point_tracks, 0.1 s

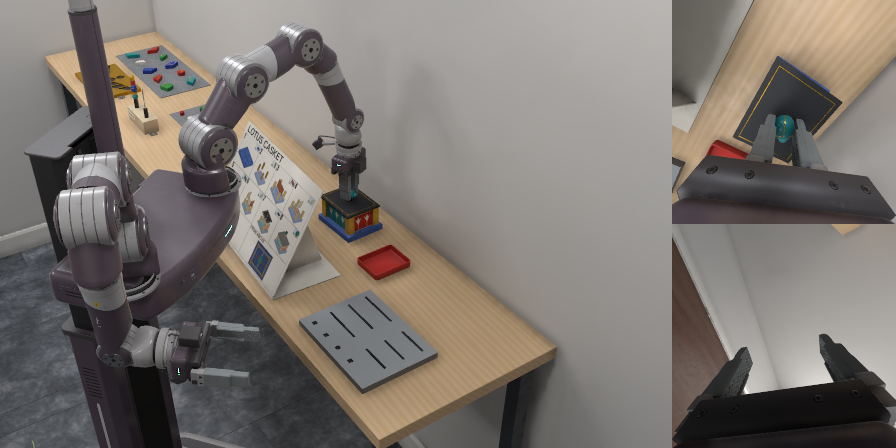R -152 227 1385, 100 9 -4, 9 -61 79, 94. L 36 -85 2174, 2 83 56, 57 -48 67, 25. Base. Camera 1238, -2 -83 -56
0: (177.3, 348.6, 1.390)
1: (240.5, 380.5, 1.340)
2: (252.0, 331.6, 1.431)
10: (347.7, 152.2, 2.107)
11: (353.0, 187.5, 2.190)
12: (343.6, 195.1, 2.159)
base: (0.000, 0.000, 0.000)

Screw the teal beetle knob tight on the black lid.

0: (177.3, 348.7, 1.390)
1: (240.5, 380.5, 1.340)
2: (252.0, 331.6, 1.431)
10: (347.7, 152.0, 2.107)
11: (355.4, 184.9, 2.200)
12: (341.0, 197.4, 2.149)
